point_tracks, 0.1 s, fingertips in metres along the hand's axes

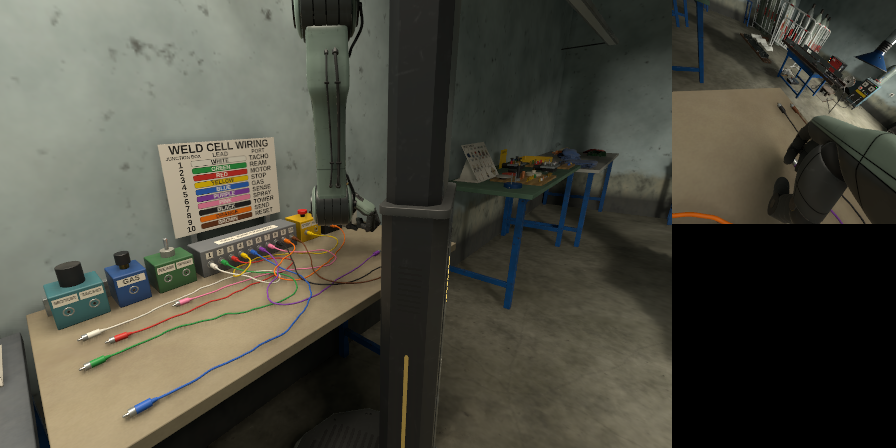R 93 30 1193, -3 91 41, 97 12 -20, 12, tips 23 34 128, 24 79 130, 8 53 89, -13 48 79. Base. Camera 458, -3 -95 -30
0: (362.3, 200.4, 1.145)
1: (355.9, 230.4, 1.196)
2: (364.6, 231.5, 1.190)
3 thumb: (0.023, 0.034, 0.128)
4 index: (0.024, 0.079, 0.130)
5 middle: (0.008, 0.053, 0.089)
6 ring: (-0.013, 0.048, 0.079)
base: (0.000, 0.000, 0.000)

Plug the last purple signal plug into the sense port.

0: (366.4, 206.0, 1.099)
1: (362.9, 236.8, 1.154)
2: (371.5, 238.1, 1.141)
3 thumb: (0.022, 0.033, 0.129)
4 index: (0.023, 0.079, 0.131)
6 ring: (-0.013, 0.049, 0.079)
